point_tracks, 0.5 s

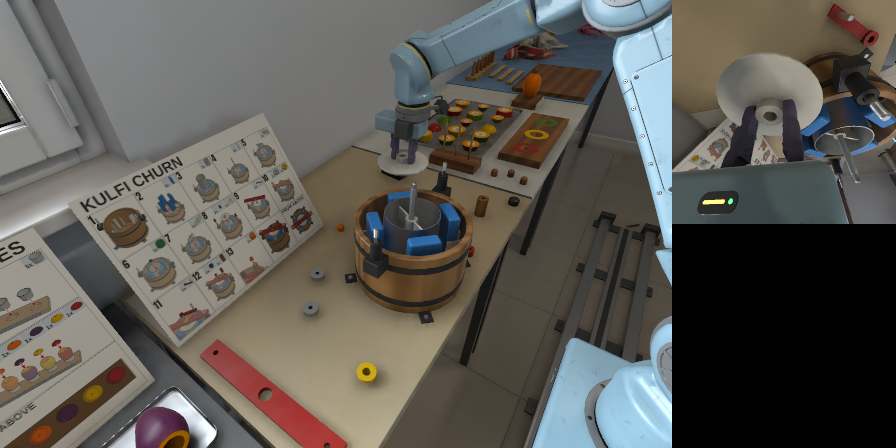R 157 -143 775, 5 78 62, 78 35 -51, 29. Base. Camera 564, -6 -78 -62
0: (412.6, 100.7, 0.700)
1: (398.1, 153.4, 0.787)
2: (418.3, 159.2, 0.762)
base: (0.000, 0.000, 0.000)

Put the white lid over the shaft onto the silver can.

0: (418.5, 78.0, 0.583)
1: (408.2, 144.7, 0.662)
2: (418.0, 147.3, 0.652)
